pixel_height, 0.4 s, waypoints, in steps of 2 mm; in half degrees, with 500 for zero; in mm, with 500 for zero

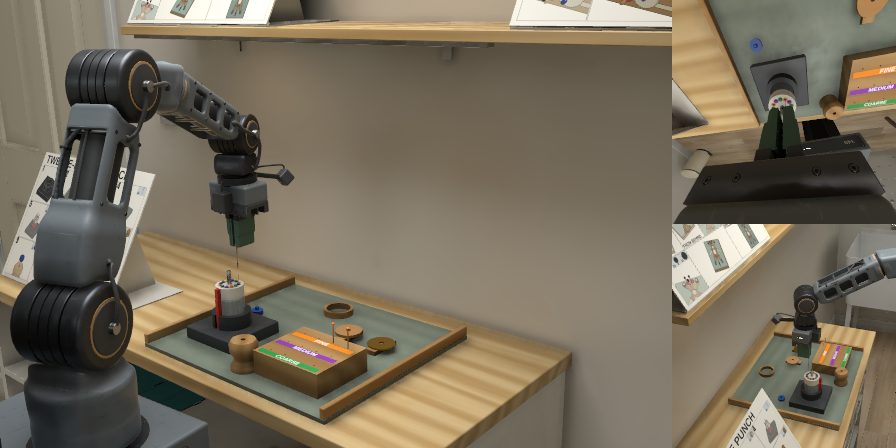R -182 424 1377, 1 100 1, 75 0 -66, 4. Camera 1464, -1 28 96, 100 3 0

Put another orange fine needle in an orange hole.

R242250507500500500496
